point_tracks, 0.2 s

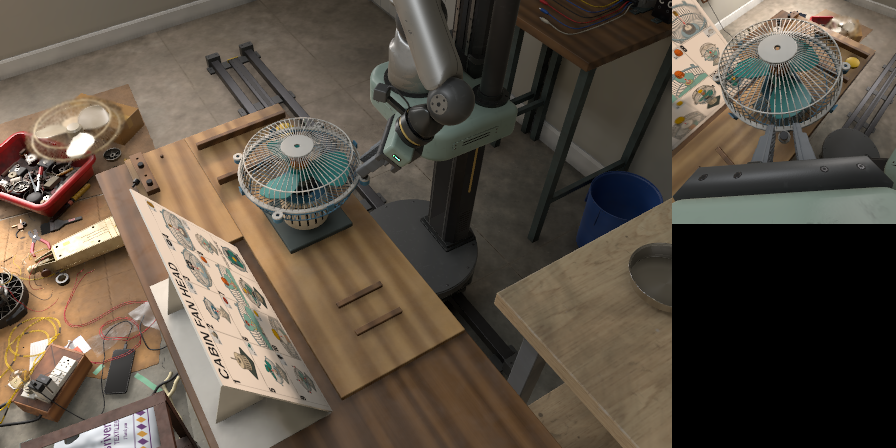R 56 -114 1124, -59 39 71, 27 -74 62, 24. Base. Camera 1797, -4 -65 -76
0: (407.2, 132.0, 1.038)
1: (361.9, 171.2, 1.110)
2: (367.4, 155.5, 1.137)
base: (0.000, 0.000, 0.000)

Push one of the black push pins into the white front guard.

0: (406.5, 131.5, 1.038)
1: (361.1, 170.8, 1.109)
2: (366.6, 155.0, 1.137)
